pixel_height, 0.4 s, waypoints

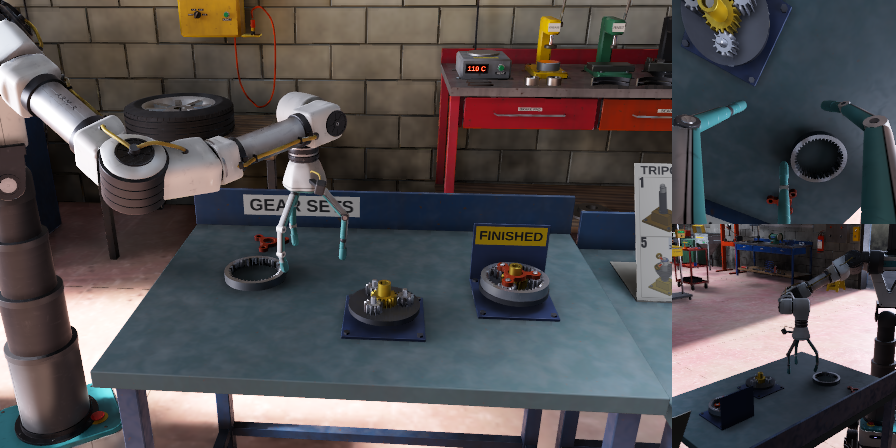R -63 572 1199, 1 100 0, -99 1 11, 128, tips 0 -71 200, 60 35 200, -61 35 200. Base. Camera 660, 0 39 92, 100 1 0

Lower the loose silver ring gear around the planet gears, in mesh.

R253255051500500501514t500493500i507504500m494503499 B500500500
